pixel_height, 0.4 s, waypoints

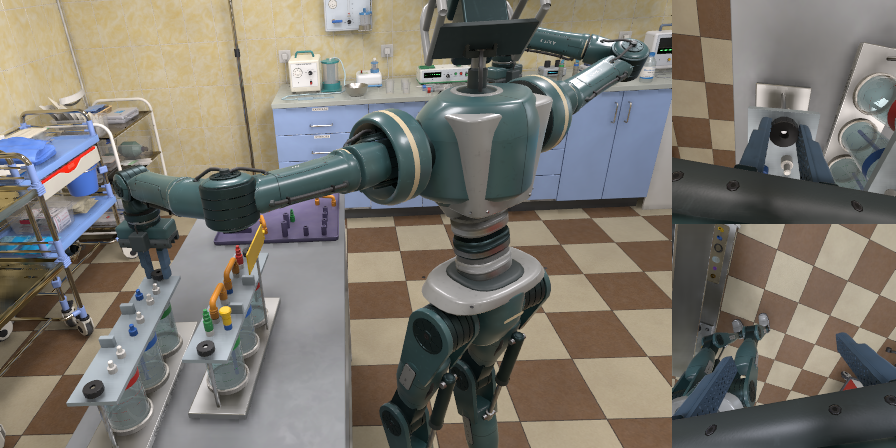R 452 392 1426, 0 100 0, 83 0 55, 110. L -415 564 901, 1 100 0, 99 -1 -14, 28. Base. Camera 731, -3 46 89, 100 5 0

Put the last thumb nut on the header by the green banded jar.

R498108339 L157272167501601500493 B501500500
